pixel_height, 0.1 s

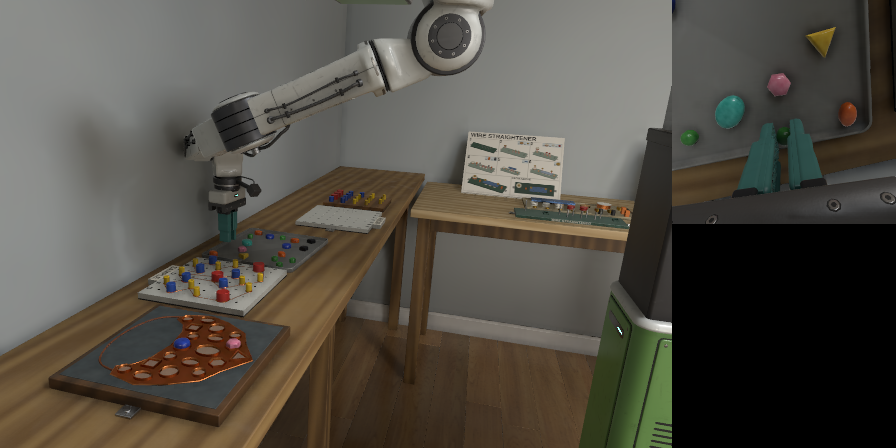R -256 393 1251, 0 100 0, -37 0 -93, 14. Base. Camera 431, 1 27 96, 100 -5 0

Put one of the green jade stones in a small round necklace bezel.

R225229061500499500486 B500500500
